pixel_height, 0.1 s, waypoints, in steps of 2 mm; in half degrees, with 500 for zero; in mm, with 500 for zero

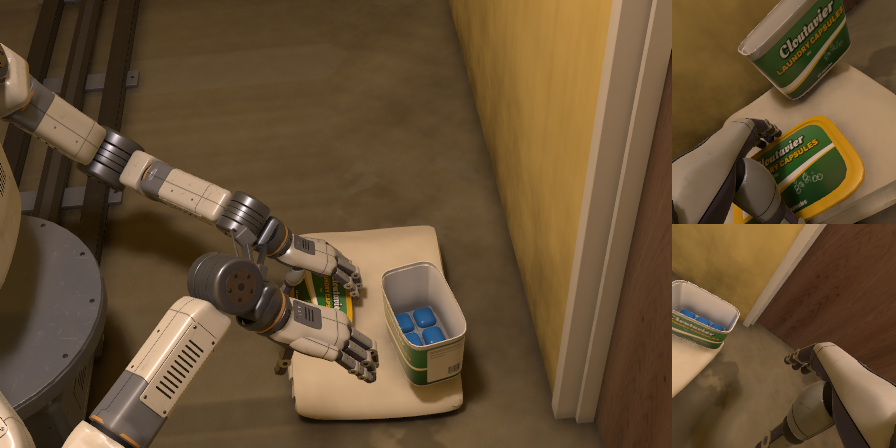R -89 1054 789, 0 100 0, 100 0 6, 96, tips 15 -12 123, 21 106 124, 4 106 125, -13 107 122, -28 104 102. L -120 1305 1123, 3 100 -2, -100 2 -6, 96, tips 15 15 121, 21 -110 121, 4 -112 122, -13 -110 120, -28 -106 101. Camera 1411, -5 71 71, 100 7 0

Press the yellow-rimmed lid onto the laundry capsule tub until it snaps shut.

R323363179 L318290061500500500500t500497501i500501501m500500500r500502501l500500500
